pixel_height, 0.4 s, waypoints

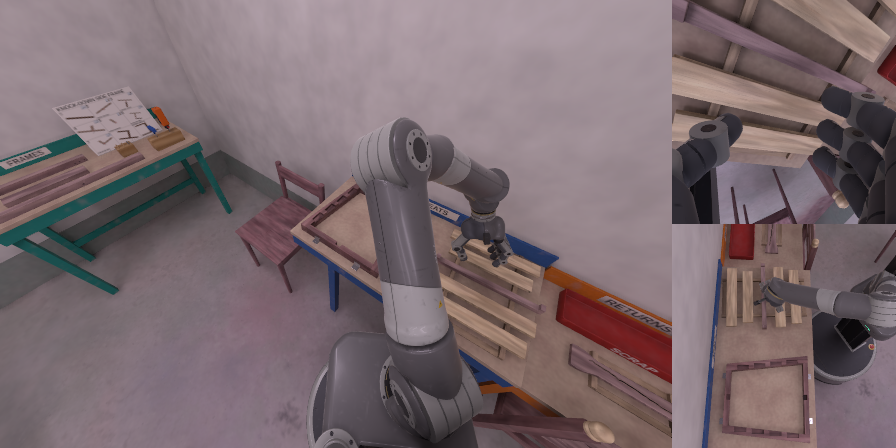R 487 655 398, 33 92 -20, 92 -36 -17, 65, tips 0 -49 176, 30 39 178, 0 39 178, -30 39 178. Base. Camera 854, 0 77 63, 100 0 0

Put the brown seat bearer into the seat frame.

R485262190489471528492t500509500i500499500m500499500r500499500 B500500500
